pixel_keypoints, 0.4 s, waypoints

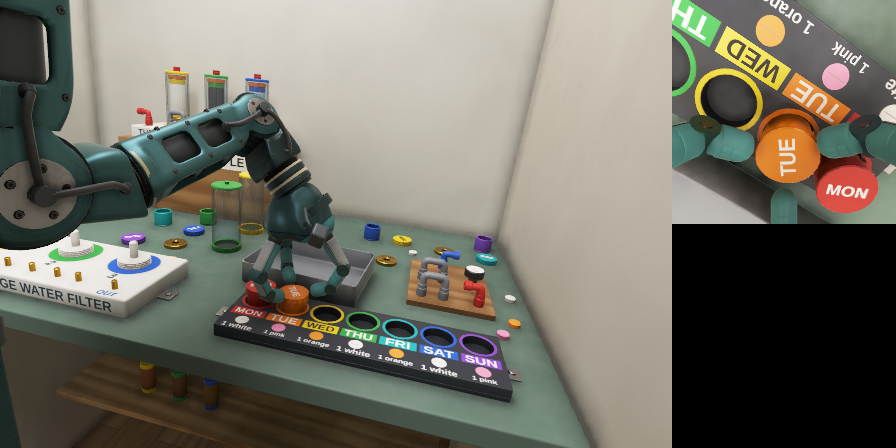R -59 100 569, -6 95 30, -98 -11 14, 47, tips 0 -30 136, 28 16 138, -28 16 138. Base. Camera 317, 9 -95 -31

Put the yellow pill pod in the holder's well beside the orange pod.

R465434618480547614445537620t500499500i499499499m501499499 B500500500
